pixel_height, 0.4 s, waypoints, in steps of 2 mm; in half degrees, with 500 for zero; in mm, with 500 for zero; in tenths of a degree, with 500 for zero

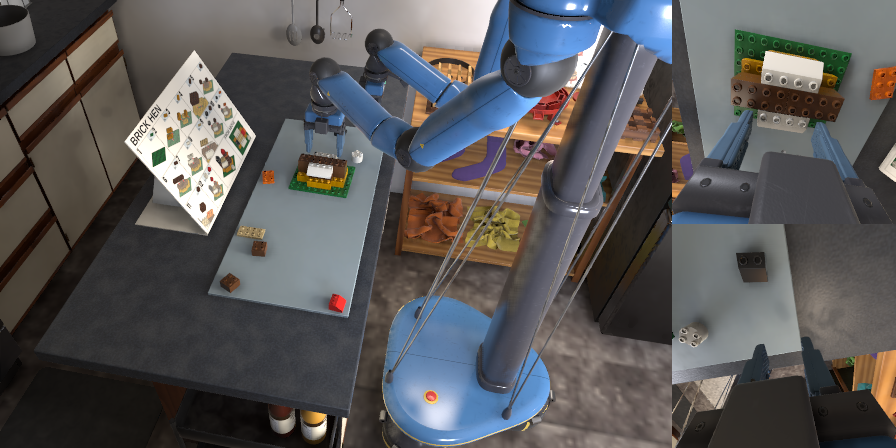R 127 922 1383, 0 100 0, 19 0 98, 41. L -14 910 1199, 0 100 0, -98 0 22, 73. Base. Camera 1910, 1 71 71, 100 -2 0

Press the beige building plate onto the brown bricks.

R373114494 L306156509500544500457 B500500500
